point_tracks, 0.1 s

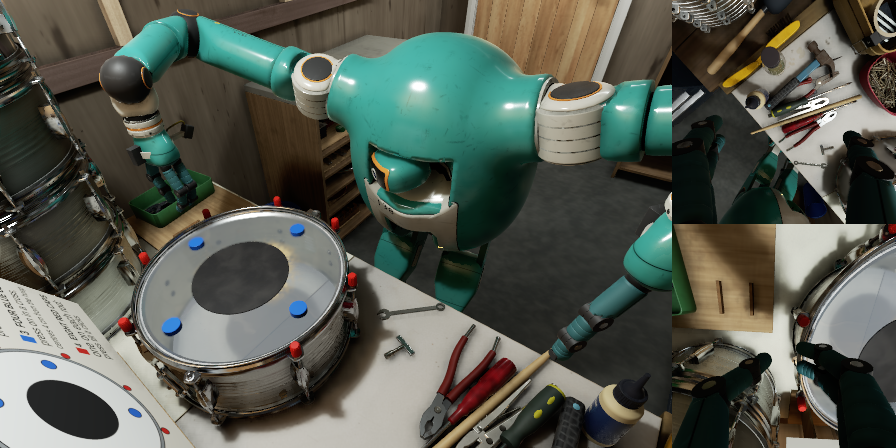R -317 -49 743, 7 77 63, 84 30 -46, 26, tips 0 -22 145, 12 21 147, -12 21 146. L 301 111 380, 8 78 63, -98 17 -9, 126, tips 0 75 146, 12 -74 146, -12 -74 146. Base. Camera 1378, -7 -77 -64
0: (152.8, 143.7, 0.667)
1: (168.4, 195.1, 0.754)
2: (183.4, 201.4, 0.733)
3: (0.000, -0.022, 0.145)
4: (0.012, 0.021, 0.147)
5: (-0.012, 0.021, 0.146)
10: (691.0, 245.0, 0.305)
11: (563.8, 346.6, 0.374)
12: (693.9, 317.9, 0.387)
13: (0.000, 0.075, 0.146)
14: (0.012, -0.074, 0.146)
15: (-0.012, -0.074, 0.146)
base: (0.000, 0.000, 0.000)

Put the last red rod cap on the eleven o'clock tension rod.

0: (159.7, 131.5, 0.720)
1: (173.3, 181.1, 0.806)
2: (187.9, 186.1, 0.786)
3: (0.000, -0.022, 0.146)
4: (0.012, 0.022, 0.147)
5: (-0.012, 0.021, 0.147)
10: (690.8, 245.1, 0.306)
11: (563.9, 346.8, 0.374)
12: (694.1, 318.0, 0.387)
